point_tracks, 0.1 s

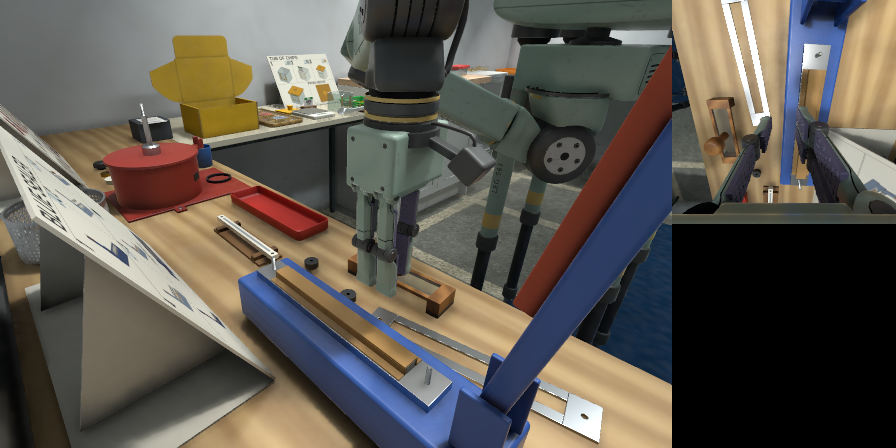R 57 43 389, 1 89 45, -71 32 -63, 31. Base. Camera 1161, 0 -89 -46
0: (396.6, 152.9, 0.335)
1: (402.9, 254.8, 0.405)
2: (373.4, 273.7, 0.373)
base: (0.000, 0.000, 0.000)

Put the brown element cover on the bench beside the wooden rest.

0: (349.4, 159.9, 0.337)
1: (363.5, 260.3, 0.407)
2: (329.6, 278.7, 0.376)
